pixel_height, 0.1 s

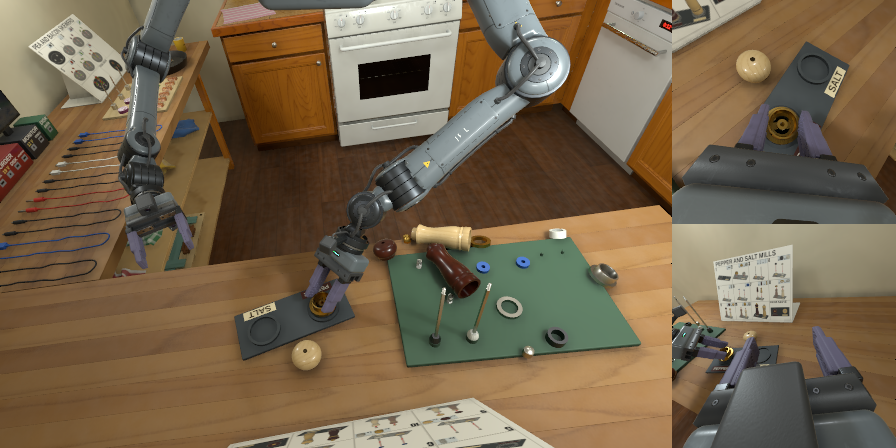R -383 499 451, 45 18 -87, -89 0 -46, 78. L -102 640 414, -52 71 -47, -67 0 74, 42. Base. Camera 686, -8 71 70, 99 11 0

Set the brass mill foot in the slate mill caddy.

R164249187500500500500 L320299039500500500490 B500500500
